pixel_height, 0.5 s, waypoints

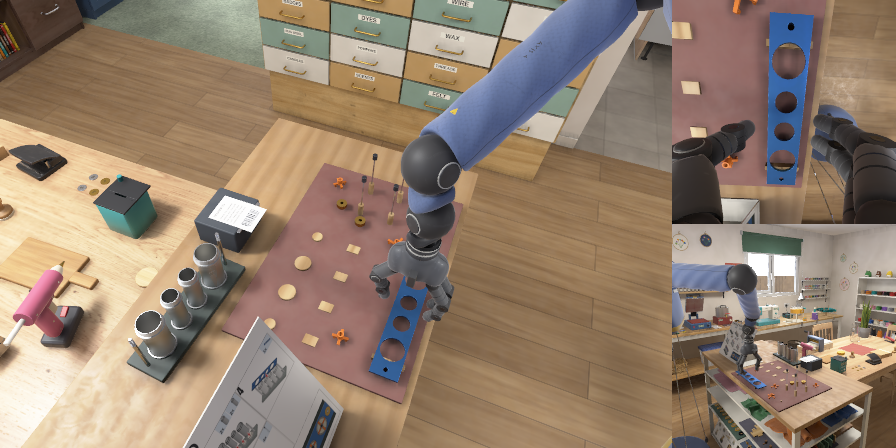R 164 826 478, 0 100 -1, 92 0 -38, 75, tips 0 -50 177, 15 48 178, -15 48 178. Base. Camera 909, 2 77 63, 100 -2 0

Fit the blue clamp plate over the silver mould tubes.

R404310035501500501501t500500500i500500500m500500500
